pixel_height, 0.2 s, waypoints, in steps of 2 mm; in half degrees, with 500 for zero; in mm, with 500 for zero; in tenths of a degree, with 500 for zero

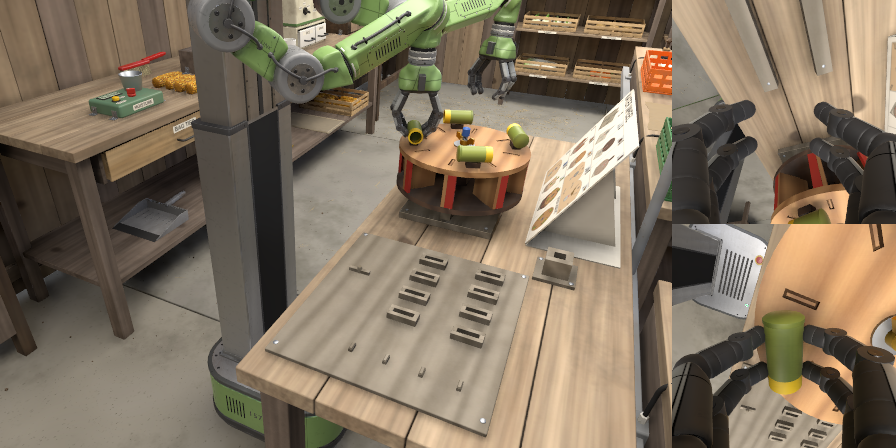R 187 409 1112, -1 100 0, 100 1 -6, 27, tips 18 -21 146, 18 22 146, -18 22 146, -18 -21 146. L 434 407 1407, -9 99 -10, 70 0 -72, 50, tips 18 33 147, 18 -33 147, -18 -33 146, -18 33 147. Base. Camera 1414, 1 52 86, 100 -1 0

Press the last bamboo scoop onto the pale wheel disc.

R413130500500500500485t500500500i500501500m500501500r500500500 L487091503500500500501t500500500m500500500r500500500 B500500500
